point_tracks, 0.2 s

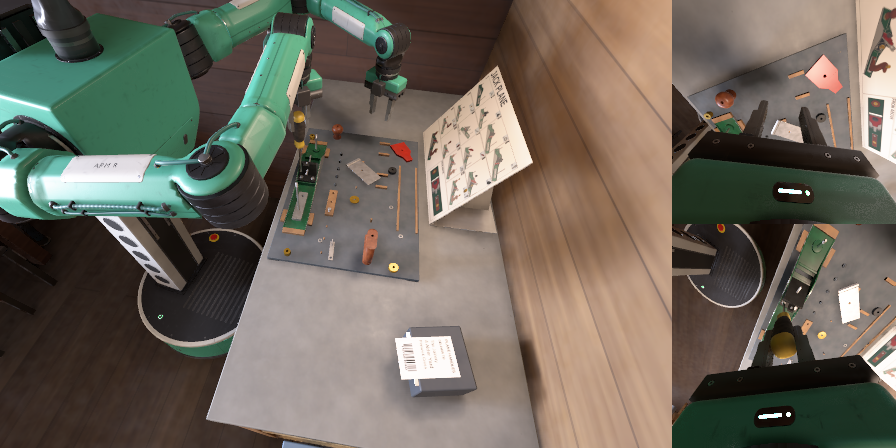R -95 -252 787, -5 58 81, 89 -35 30, 28. L 137 -344 969, -3 59 81, 78 52 -35, 47. Base. Camera 716, 4 -59 -81
0: (294.6, 77.1, 0.690)
1: (288.4, 125.4, 0.780)
2: (306.2, 120.6, 0.795)
10: (385.7, 73.8, 0.872)
11: (388.4, 116.0, 0.957)
12: (370.5, 107.4, 0.980)
base: (0.000, 0.000, 0.000)

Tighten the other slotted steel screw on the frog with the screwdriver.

0: (295.2, 77.1, 0.691)
1: (295.0, 125.0, 0.783)
2: (300.3, 121.2, 0.793)
10: (385.7, 73.8, 0.872)
11: (388.3, 116.0, 0.957)
12: (370.4, 107.4, 0.980)
